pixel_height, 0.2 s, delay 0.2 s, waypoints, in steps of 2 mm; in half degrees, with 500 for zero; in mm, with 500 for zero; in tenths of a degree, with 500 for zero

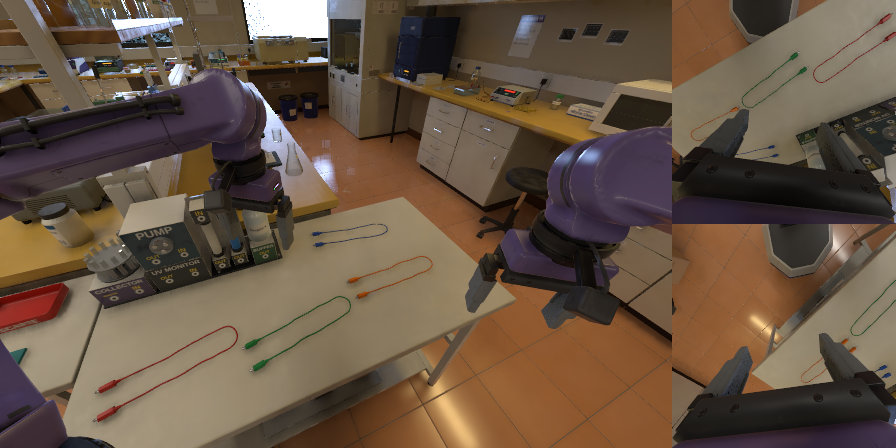R 251 320 197, 0 100 0, -97 0 23, 94. L -136 299 328, 0 100 0, -97 0 23, 94. Base. Camera 1422, 0 64 77, 100 0 0

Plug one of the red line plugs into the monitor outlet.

R510307552500500500500 L258235562501500500500 B499500544
